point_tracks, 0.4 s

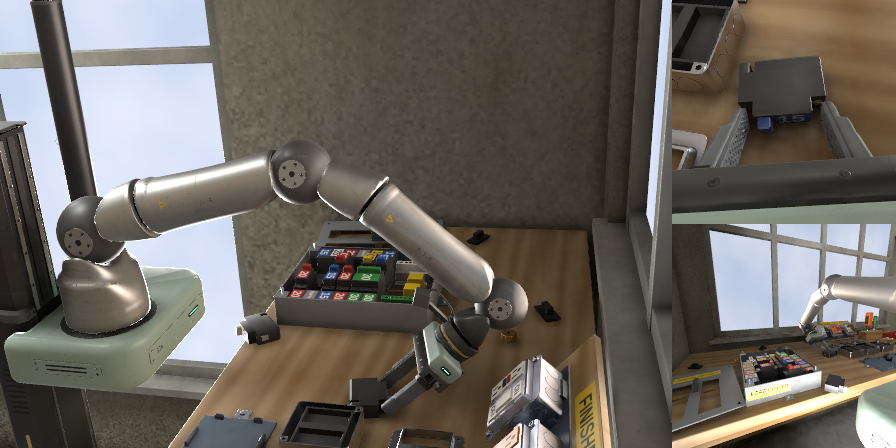R 84 262 1219, -72 64 26, 2 -36 93, 64. Camera 703, -7 -93 -36
0: (447.5, 345.1, 1.188)
1: (390.3, 407.4, 1.180)
2: (387.8, 377.1, 1.258)

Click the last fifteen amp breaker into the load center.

0: (447.4, 345.0, 1.188)
1: (389.9, 402.6, 1.191)
2: (388.1, 381.4, 1.247)
